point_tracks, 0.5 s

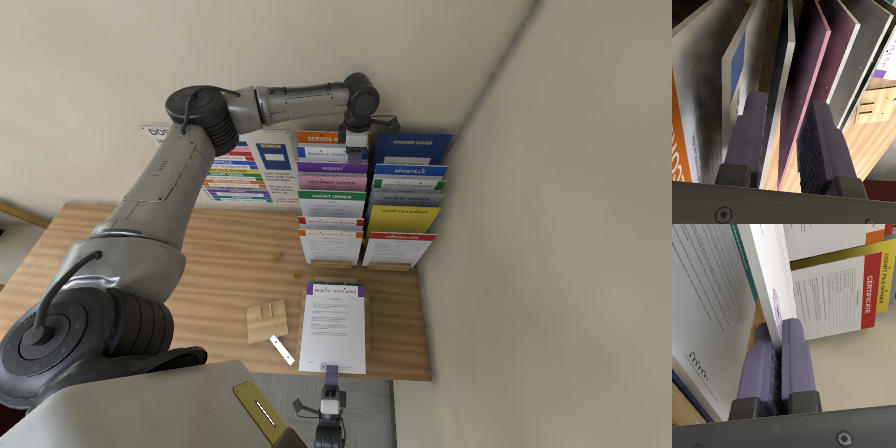R -13 471 726, 4 -88 47, 0 -47 -88, 4. L 54 -195 651, 0 53 85, -5 84 -53, 25. Base. Head 42 62. Camera 951, 0 -47 -88
0: (328.8, 416.2, 0.669)
1: (331.0, 368.1, 0.736)
2: (330.9, 368.8, 0.715)
10: (356.9, 117.3, 0.550)
11: (353.4, 161.2, 0.639)
12: (353.5, 150.7, 0.663)
base: (0.000, 0.000, 0.000)
head: (0.732, 1.081)

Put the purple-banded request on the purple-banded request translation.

0: (329.8, 407.1, 0.682)
1: (331.9, 360.7, 0.747)
2: (331.8, 361.2, 0.730)
10: (356.0, 127.2, 0.572)
11: (352.8, 168.2, 0.662)
12: (352.9, 157.8, 0.686)
